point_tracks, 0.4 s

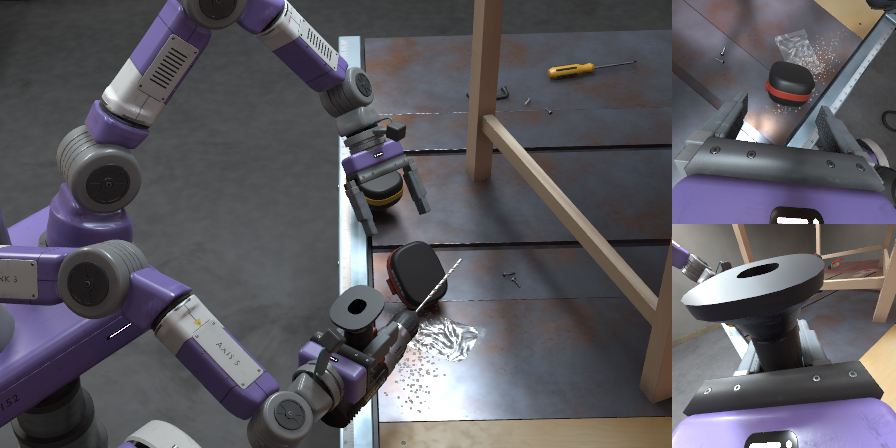R 56 145 1550, 57 -50 65, 82 35 -45, 39. L 101 -11 1836, 37 93 2, -86 35 -38, 94. Camera 2155, -3 -76 -64
0: (325.7, 376.6, 1.472)
1: (357.8, 317.9, 1.563)
2: (393.0, 334.6, 1.537)
10: (368.7, 149.4, 1.833)
11: (366.7, 228.8, 1.814)
12: (424.1, 204.6, 1.857)

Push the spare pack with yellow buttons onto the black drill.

0: (325.2, 375.3, 1.471)
1: (360.3, 318.0, 1.560)
2: (389.6, 331.8, 1.538)
10: (367.9, 105.9, 1.829)
11: (357.9, 185.5, 1.841)
12: (412.7, 161.8, 1.889)
